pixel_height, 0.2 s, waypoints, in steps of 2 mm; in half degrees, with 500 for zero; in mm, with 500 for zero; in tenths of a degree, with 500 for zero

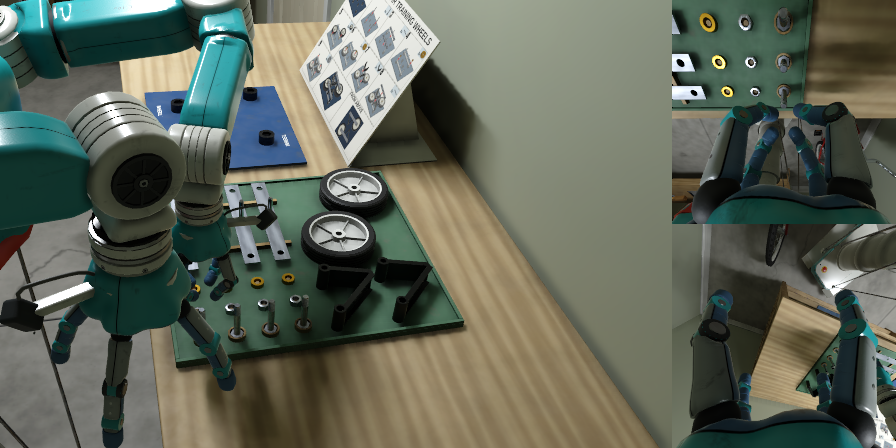R -123 504 438, -1 100 0, 12 0 99, 126, tips 0 -73 123, 72 0 123, 0 72 123, -72 0 123. L -124 711 763, 0 100 0, 87 0 -50, 27, tips 0 23 122, 17 0 121, 0 -17 121, -17 0 121. Base. Camera 1677, 5 61 79, 100 -9 0

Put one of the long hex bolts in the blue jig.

R143364586 L200289481499500500503t500499501i505500502m500496502r495500502 B500500499
